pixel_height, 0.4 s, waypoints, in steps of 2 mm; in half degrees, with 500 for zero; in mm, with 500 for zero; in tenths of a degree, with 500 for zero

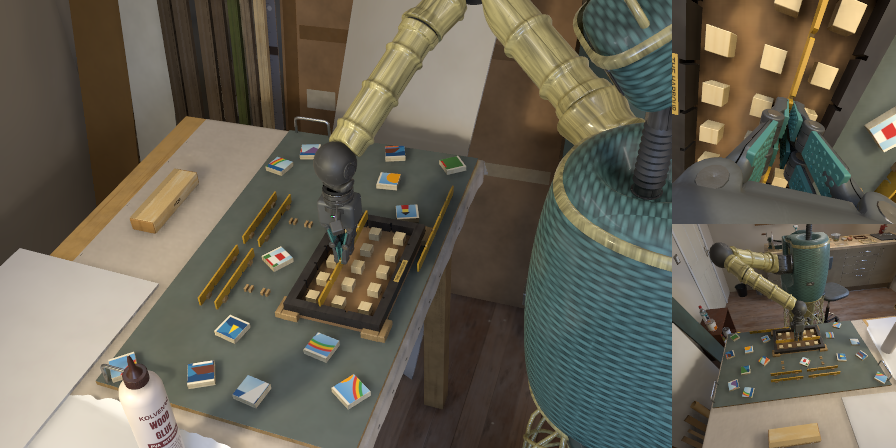R -65 1082 1235, 1 100 1, -93 0 36, 3. Base. Camera 2073, -5 63 77, 100 8 0

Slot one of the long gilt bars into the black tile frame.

R344253490499501500497 B500500500
